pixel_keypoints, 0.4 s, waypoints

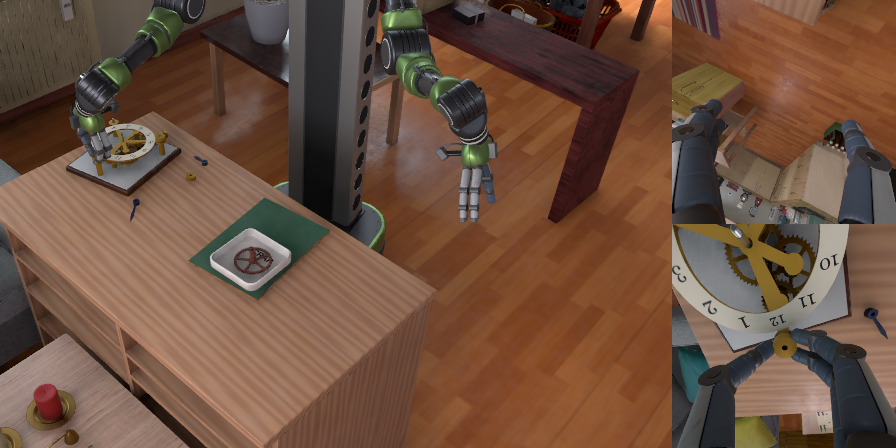R -614 -178 1936, -4 74 67, 74 47 -48, 16, tips 0 -18 144, 12 16 146, -12 14 145. L 302 -39 1585, 11 96 25, 47 -28 84, 126, tips 0 75 145, 12 -74 147, -12 -74 147. Base. Camera 2073, 4 -74 -67

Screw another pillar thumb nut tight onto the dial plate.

R253336499254391498268397501t500495500i500505500m500505500 L638386500653457500631484500 B500501500
